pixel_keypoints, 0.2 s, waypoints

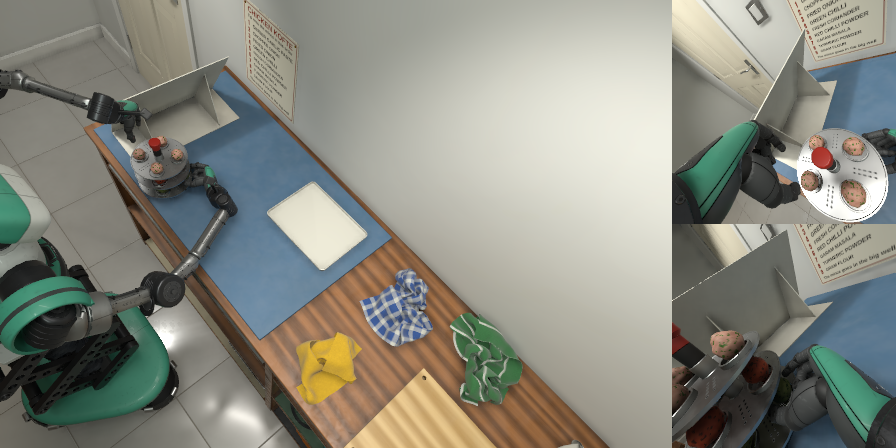R -516 -170 1548, -96 -9 27, 22 -82 53, 29, tips 14 17 124, 15 77 126, 6 43 74, -10 40 66, -21 39 60. L -603 -281 1360, -13 51 85, 0 86 -51, 32, tips 14 -14 124, 15 -80 126, 7 -43 74, -10 -41 66, -22 -39 59. Base. Camera 1354, 13 -51 -85

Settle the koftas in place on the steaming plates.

R380428500348431502352418498t500503500i500498500m500500500r500500500l500500500 L290316500298371498302348502t500501500i500500500m500500500r500500500l500500499 B500500500
